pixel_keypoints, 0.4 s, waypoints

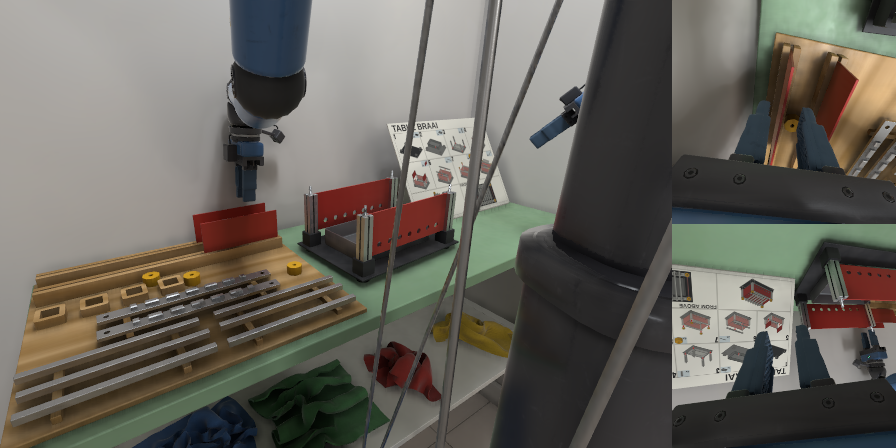R 452 -189 818, -62 54 57, -49 31 -82, 26. L -209 -69 850, -7 95 31, 56 30 -78, 30. Base. Camera 362, 0 -94 -35

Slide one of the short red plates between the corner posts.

R755315500 L395430508 B500500500
